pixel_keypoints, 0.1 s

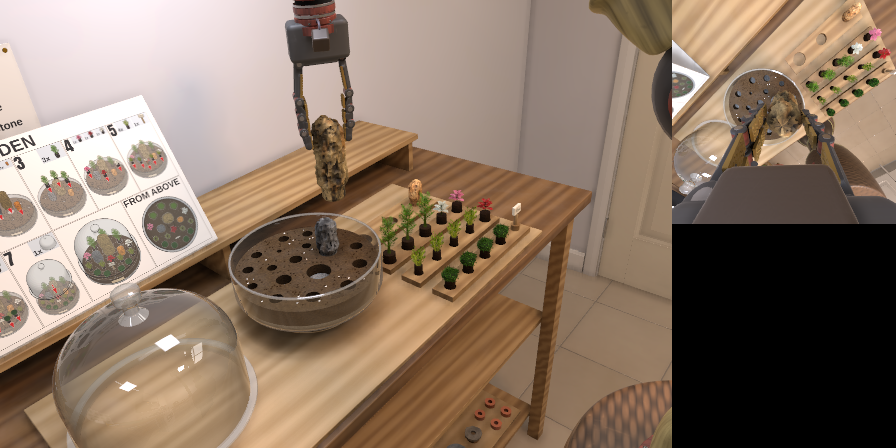R -15 -156 919, 9 85 51, 98 -15 8, 54. Camera 644, -9 -86 -51

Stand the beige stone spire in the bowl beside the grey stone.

R474258470465377459498361483
